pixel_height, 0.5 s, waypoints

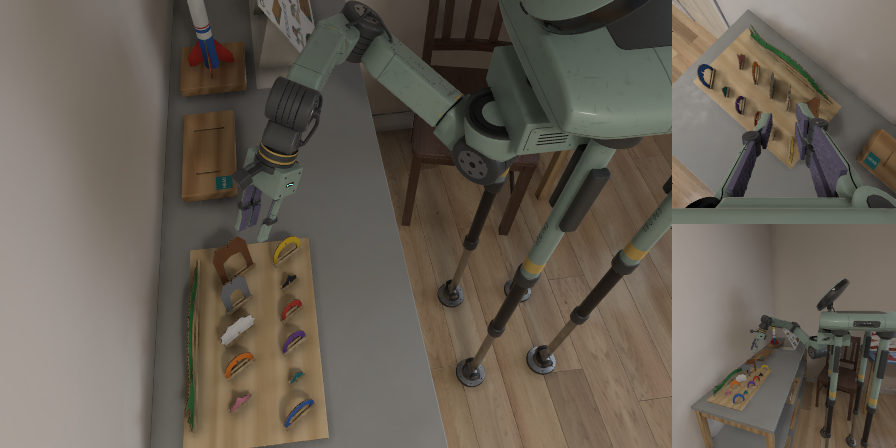R -163 815 530, -33 88 -33, -73 -3 68, 30. Base. Camera 1065, -2 84 55, 100 2 0

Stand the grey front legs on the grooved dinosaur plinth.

R227266169494510502500 B500500500
